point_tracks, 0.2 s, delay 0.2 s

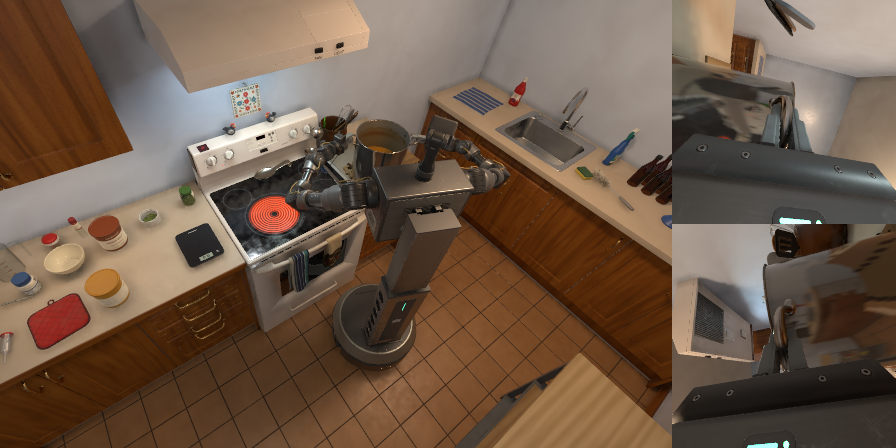R 433 -479 1876, -98 -19 6, -7 63 78, 11. L 80 -480 1843, 65 -56 52, 7 -63 -77, 11. Base. Camera 2302, 7 -63 -78
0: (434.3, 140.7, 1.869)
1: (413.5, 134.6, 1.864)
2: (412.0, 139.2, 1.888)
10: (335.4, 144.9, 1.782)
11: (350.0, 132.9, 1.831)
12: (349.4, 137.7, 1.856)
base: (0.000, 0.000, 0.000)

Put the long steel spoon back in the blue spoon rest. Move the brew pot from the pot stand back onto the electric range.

0: (435.7, 136.2, 1.844)
1: (414.4, 130.8, 1.844)
2: (413.4, 134.0, 1.860)
10: (335.5, 140.4, 1.756)
11: (350.1, 129.2, 1.810)
12: (349.7, 132.4, 1.826)
